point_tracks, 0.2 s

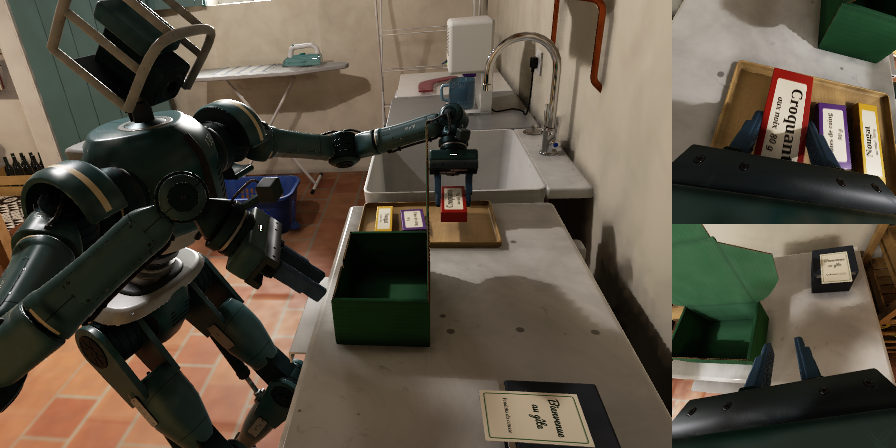R -29 80 680, 78 54 32, 7 44 -90, 30. L 274 -53 1166, -5 97 -22, -98 -1 20, 56. Base. Camera 554, -9 -89 -44
0: (240.1, 235.0, 0.641)
1: (313.4, 272.4, 0.702)
2: (314.4, 292.3, 0.657)
10: (452.3, 151.8, 1.193)
11: (435.5, 200.2, 1.174)
12: (469.1, 200.2, 1.159)
base: (0.000, 0.000, 0.000)

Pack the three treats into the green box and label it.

0: (239.8, 234.8, 0.641)
1: (313.1, 272.2, 0.702)
2: (314.0, 292.2, 0.657)
10: (438.4, 148.9, 1.173)
11: (423.1, 198.0, 1.153)
12: (452.6, 198.0, 1.140)
